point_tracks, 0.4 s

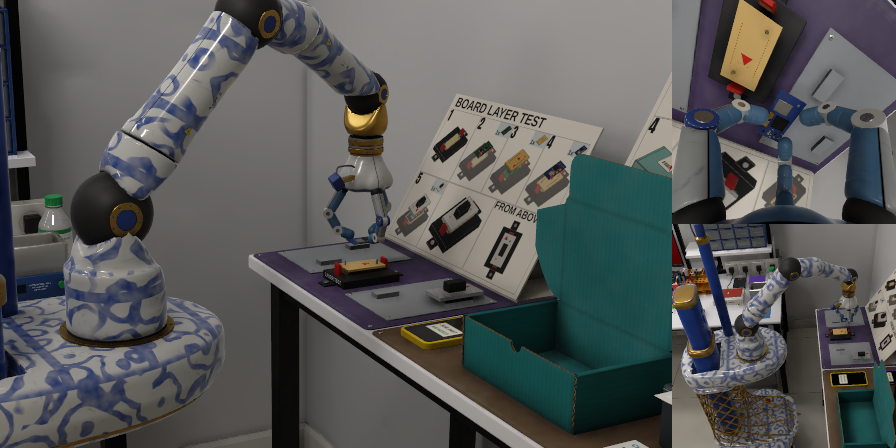R 51 26 1919, 0 97 23, -44 -21 87, 37, tips 0 -27 133, 22 14 132, -22 14 132. Camera 558, 1 -97 -25
0: (364.8, 169.3, 1.891)
1: (372.3, 241.9, 1.894)
2: (356.9, 234.6, 1.944)
3: (0.000, -0.027, 0.133)
4: (0.022, 0.014, 0.132)
5: (-0.022, 0.014, 0.132)

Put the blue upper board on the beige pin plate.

0: (360.2, 179.6, 1.838)
1: (366.2, 253.4, 1.844)
2: (354.2, 248.1, 1.881)
3: (0.000, -0.024, 0.132)
4: (0.022, 0.011, 0.132)
5: (-0.021, 0.012, 0.131)
